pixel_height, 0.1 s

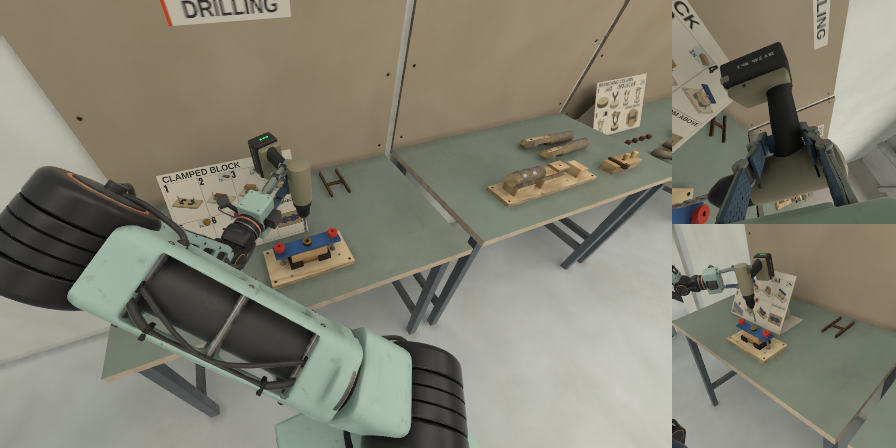R -129 448 612, 36 -6 93, 9 -99 -9, 54. Base. Head -21 46. Camera 779, 0 72 69, 100 0 0

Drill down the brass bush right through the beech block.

R287175329500500501471 B500500500
